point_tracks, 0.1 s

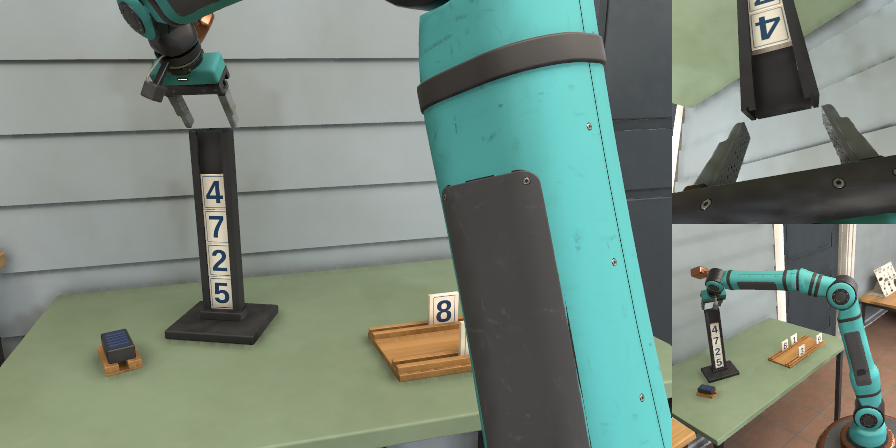R -220 -184 914, 15 58 80, -98 -2 19, 73. Camera 413, -2 -97 -23
0: (183.0, 61.2, 0.818)
1: (234.4, 117.3, 0.905)
2: (184.6, 118.4, 0.923)

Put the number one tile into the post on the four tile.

0: (184.5, 54.3, 0.815)
1: (235.8, 111.2, 0.903)
2: (185.8, 112.4, 0.921)
